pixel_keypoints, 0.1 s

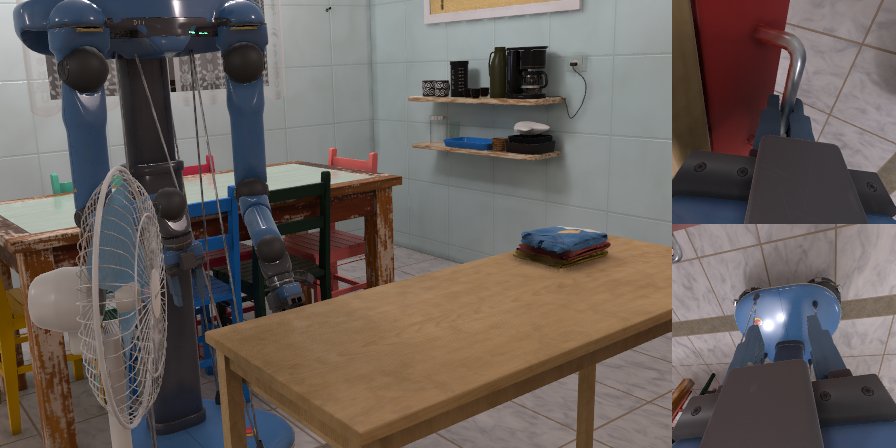R -340 168 1686, 15 95 28, -81 28 -52, 48. L -93 273 1773, 31 93 -18, -49 32 81, 12. Base. Camera 1348, -4 -97 -22

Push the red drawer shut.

R343534500367599500340613500 L449596496461667492465665497 B500500500
